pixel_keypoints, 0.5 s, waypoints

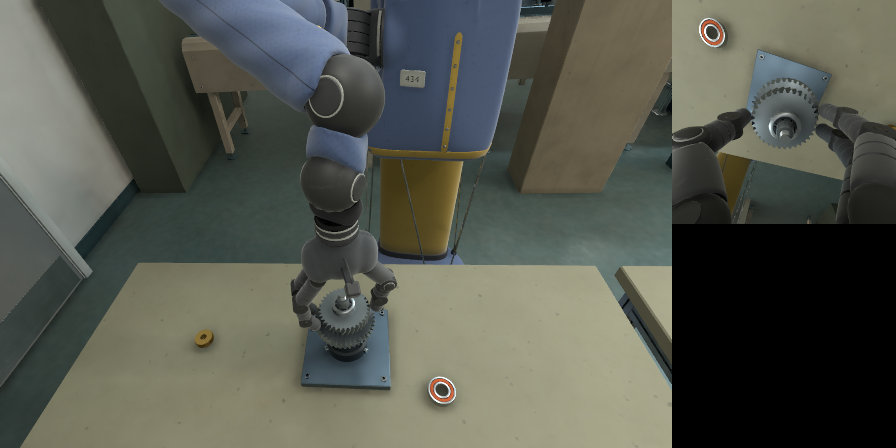R 15 142 610, 7 74 67, -98 16 -7, 88, tips 0 -56 177, 15 55 178, -15 56 178. Base. Camera 649, -7 -74 -67

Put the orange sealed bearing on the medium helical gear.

R503552500541613501474632499t500496500i500504500m500503500 B500501500
